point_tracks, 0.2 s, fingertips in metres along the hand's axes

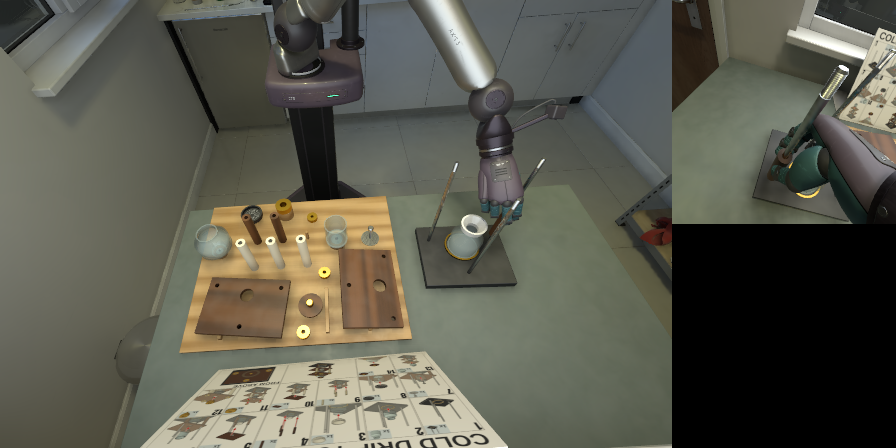R 372 -26 648, 40 55 73, -12 83 -55, 13, tips 15 31 125, 21 59 126, 5 60 126, -10 40 66, -21 39 60. Base. Camera 662, -5 -58 -82
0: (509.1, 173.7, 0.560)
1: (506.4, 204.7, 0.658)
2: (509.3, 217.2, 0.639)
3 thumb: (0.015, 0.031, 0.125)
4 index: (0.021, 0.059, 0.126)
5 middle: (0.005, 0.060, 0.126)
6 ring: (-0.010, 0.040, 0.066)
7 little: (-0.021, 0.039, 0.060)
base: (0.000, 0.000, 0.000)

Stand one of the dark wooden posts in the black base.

0: (503.7, 182.3, 0.579)
1: (502.4, 213.7, 0.672)
2: (504.0, 221.1, 0.661)
3 thumb: (0.014, 0.042, 0.122)
4 index: (0.020, 0.057, 0.125)
5 middle: (0.005, 0.054, 0.124)
7 little: (-0.021, 0.039, 0.059)
